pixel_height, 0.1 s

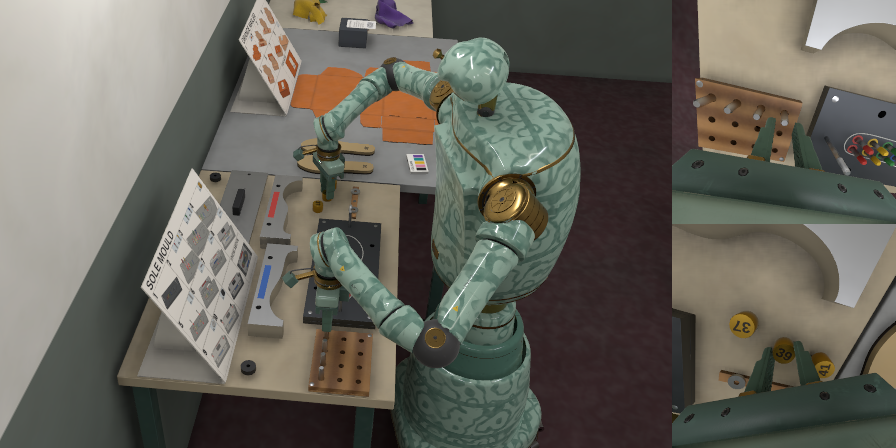R 19 1235 1753, 0 100 0, -42 0 91, 28. L 24 1191 1190, 0 100 0, 8 0 100, 24. Base. Camera 1262, 2 61 79, 100 -4 0

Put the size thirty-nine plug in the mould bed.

R326190027500500500472 L326320070500500500500 B500500500
